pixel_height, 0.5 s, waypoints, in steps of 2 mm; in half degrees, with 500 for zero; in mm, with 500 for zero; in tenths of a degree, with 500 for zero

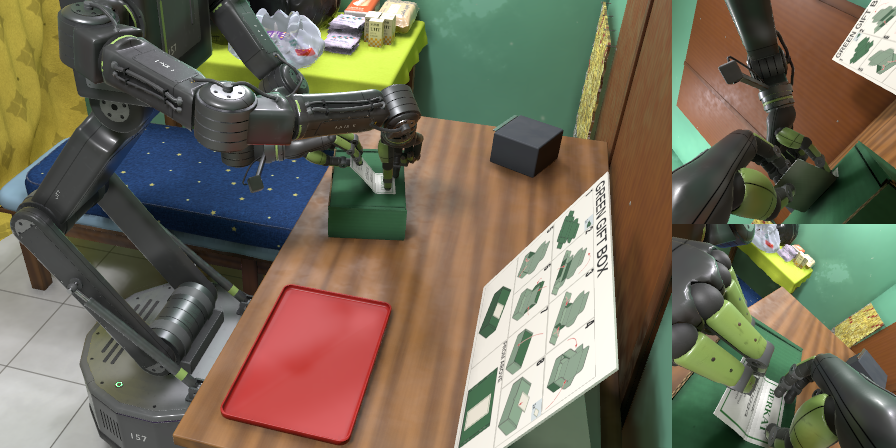R 117 730 1219, 0 100 -1, 19 1 98, 30, tips 15 23 124, 24 68 125, 6 69 125, -10 40 66, -22 39 60. L 46 697 1222, 80 57 20, -60 79 15, 0, tips 14 -43 123, 23 -55 124, 6 -54 124, -10 -43 56, -22 -42 51. Base. Camera 1615, 1 57 82, 100 -2 0

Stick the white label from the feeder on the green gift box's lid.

R387183435500500500499t499502500i500503501m501501501r500500499l500500500 L351161458500500500505t500504501i500497500m500496500r500500500l501500500 B500500500
